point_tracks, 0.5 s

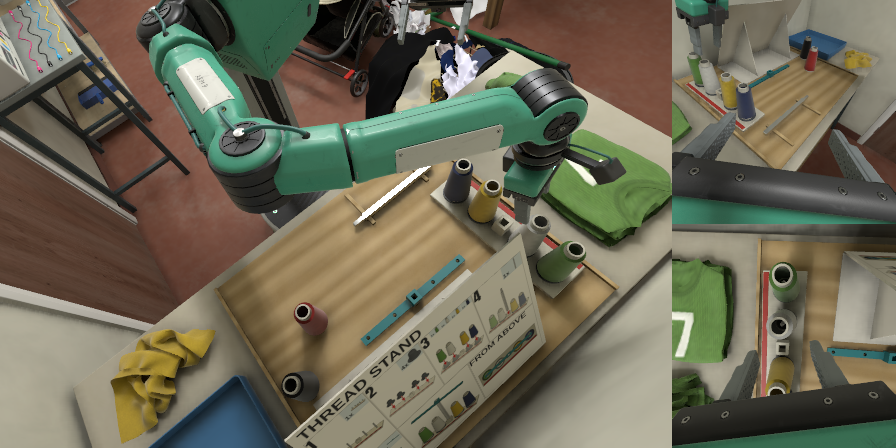R 335 -38 600, 37 51 78, -61 76 -22, 60. L 195 -386 727, -18 98 3, -93 -17 33, 110. Camera 769, -17 -42 -89
0: (537.2, 153.4, 0.507)
1: (542.8, 183.2, 0.609)
2: (520.0, 218.2, 0.591)
10: (440.0, -22.3, 0.723)
11: (398.3, 36.1, 0.748)
12: (462.4, 35.9, 0.705)

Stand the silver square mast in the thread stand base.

0: (494.1, 144.7, 0.528)
1: (498.6, 175.0, 0.637)
2: (457.4, 191.4, 0.638)
